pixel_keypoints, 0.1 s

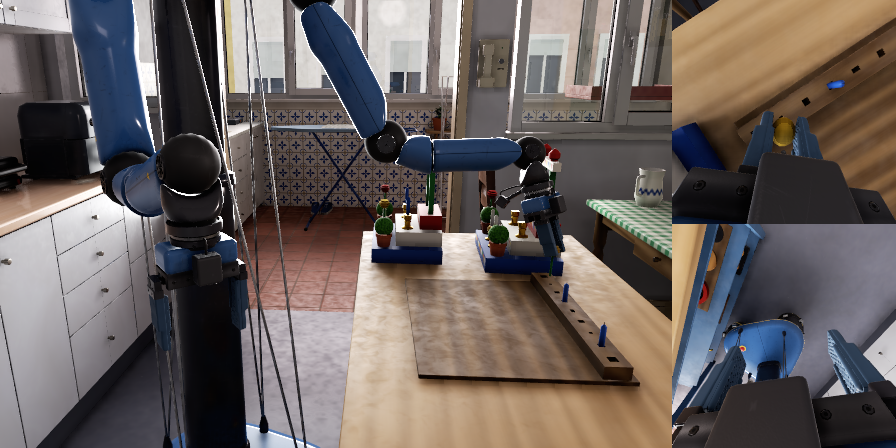R -180 140 719, 0 96 27, -83 15 -54, 94. L 489 56 1192, 26 97 -1, -73 19 -65, 25. Base. Camera 495, 0 -96 -27

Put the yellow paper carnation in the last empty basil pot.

R360527500 L695435509706513512714509508 B500500500
